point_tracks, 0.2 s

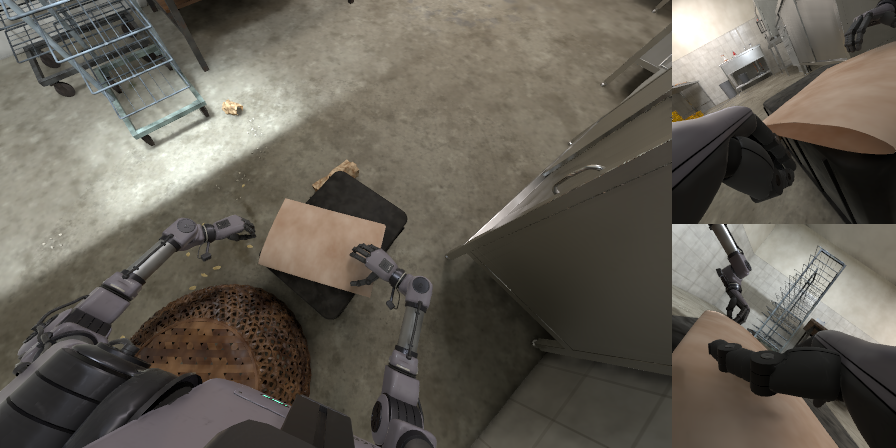R 84 127 805, -48 -9 87, -60 -70 -40, 35, tips 99 30 87, 24 81 125, 5 80 125, -13 77 121, -31 61 110. L -324 45 857, 34 32 88, -75 66 4, 0, tips 14 -43 122, 21 -53 126, 5 -50 126, -11 -50 121, -29 -52 109. Base. Head 20 69. Camera 1117, 0 -36 -93
0: (380.2, 267.2, 0.700)
1: (362.6, 263.3, 0.816)
2: (354.1, 253.5, 0.794)
3: (0.099, 0.030, 0.087)
4: (0.024, 0.081, 0.125)
5: (0.005, 0.080, 0.125)
6: (-0.013, 0.077, 0.121)
7: (-0.031, 0.061, 0.110)
10: (226.4, 224.8, 0.750)
11: (248.5, 236.5, 0.857)
12: (252.3, 233.1, 0.856)
13: (0.014, -0.043, 0.122)
14: (0.021, -0.053, 0.126)
15: (0.005, -0.050, 0.126)
16: (-0.011, -0.050, 0.121)
17: (-0.029, -0.052, 0.109)
base: (0.000, 0.000, 0.000)
head: (0.352, 1.198)

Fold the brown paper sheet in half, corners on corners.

0: (379.9, 267.0, 0.700)
1: (362.4, 263.0, 0.816)
2: (353.8, 253.3, 0.794)
5: (0.005, 0.081, 0.125)
6: (-0.014, 0.077, 0.122)
10: (220.6, 226.2, 0.723)
11: (243.2, 235.1, 0.835)
12: (247.3, 231.9, 0.833)
13: (0.015, -0.044, 0.122)
14: (0.021, -0.051, 0.125)
15: (0.005, -0.049, 0.125)
head: (0.350, 1.198)
